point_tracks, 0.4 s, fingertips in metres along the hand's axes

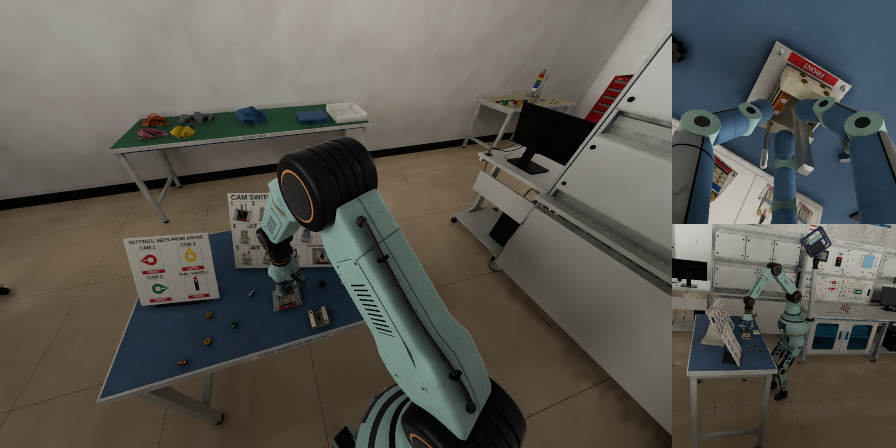R -163 214 768, 0 73 68, -96 19 -20, 22, tips 0 -19 147, 16 10 147, -17 10 146. Base. Camera 748, 0 -74 -68
0: (281.9, 264.2, 0.686)
1: (293.7, 284.1, 0.772)
2: (281.3, 287.0, 0.764)
3 thumb: (0.000, -0.019, 0.147)
4 index: (0.016, 0.010, 0.147)
5 middle: (-0.017, 0.010, 0.146)
base: (0.000, 0.000, 0.000)

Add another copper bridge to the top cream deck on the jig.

0: (280.7, 259.8, 0.672)
1: (292.9, 280.6, 0.757)
2: (280.3, 283.5, 0.749)
3 thumb: (0.000, -0.018, 0.146)
4 index: (0.017, 0.010, 0.147)
5 middle: (-0.017, 0.009, 0.146)
